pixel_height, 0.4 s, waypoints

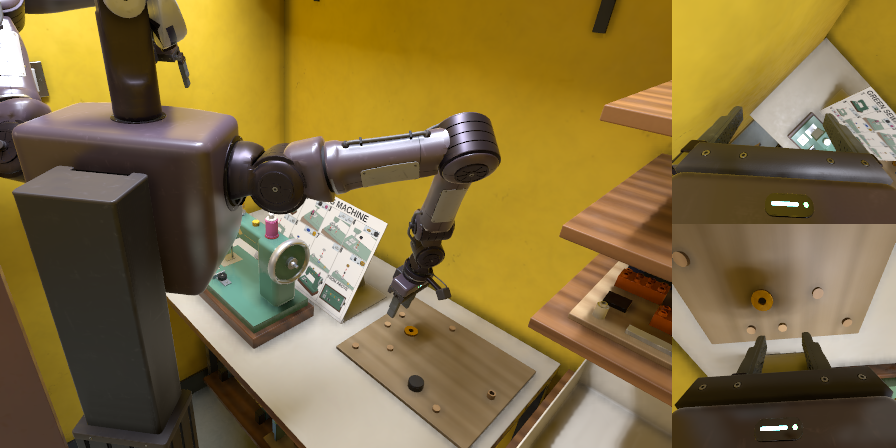R 204 728 894, -17 97 18, -73 0 -69, 48. L -455 269 1257, 5 92 38, 99 0 -11, 110. Base. Camera 822, 3 48 88, 100 -6 0

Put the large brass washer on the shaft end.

R412317057480500481500 L165080554 B500500500
